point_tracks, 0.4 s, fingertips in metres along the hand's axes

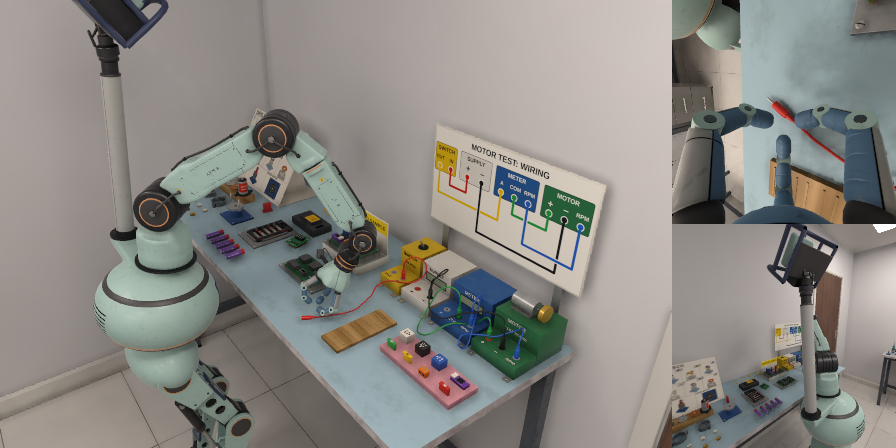R -60 227 1584, -52 77 37, 85 42 32, 27, tips 0 -21 133, 19 11 132, -18 10 133. Base. Camera 998, -2 -88 -48
0: (335.9, 273.0, 1.539)
1: (306.2, 301.6, 1.576)
2: (320.7, 307.9, 1.591)
3 thumb: (0.000, -0.021, 0.133)
4 index: (0.019, 0.011, 0.132)
5 middle: (-0.018, 0.010, 0.133)
base: (0.000, 0.000, 0.000)

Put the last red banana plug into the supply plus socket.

0: (335.0, 274.6, 1.541)
1: (305.4, 303.3, 1.579)
2: (319.9, 309.5, 1.593)
3 thumb: (0.000, -0.021, 0.132)
